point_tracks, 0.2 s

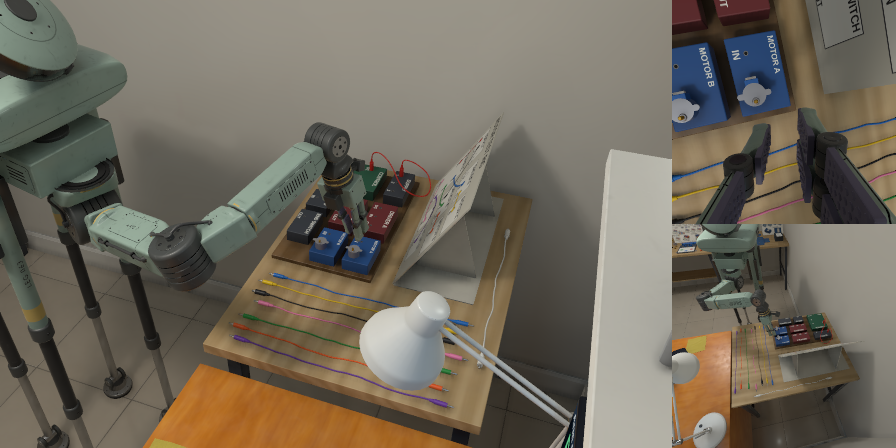R 41 8 1452, 24 69 68, 82 23 -52, 21. Base. Camera 1059, 0 -79 -61
0: (341.0, 187.4, 1.370)
1: (345.9, 224.4, 1.463)
2: (361.2, 228.5, 1.442)
base: (0.000, 0.000, 0.000)

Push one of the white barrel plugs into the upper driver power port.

0: (355.6, 204.8, 1.334)
1: (354.9, 244.2, 1.423)
2: (371.6, 248.4, 1.405)
